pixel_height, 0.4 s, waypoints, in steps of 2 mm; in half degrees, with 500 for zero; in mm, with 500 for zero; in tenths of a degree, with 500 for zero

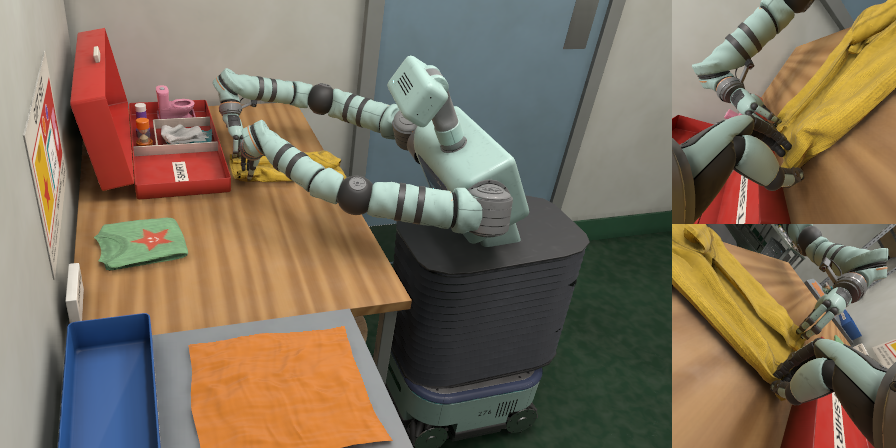R -223 871 1672, -3 100 -5, 28 -4 -96, 0, tips 13 35 103, 18 46 105, 3 44 104. L -176 856 1547, -14 98 12, 27 16 -95, 27, tips 13 -20 104, 17 -59 105, 4 -59 105. Base. Camera 1671, 4 55 84, 100 -7 0

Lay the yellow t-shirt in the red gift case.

R236154400t501512495i499491496m500498499 L247177398500500500501t500500500i500500500m500500500 B500500500
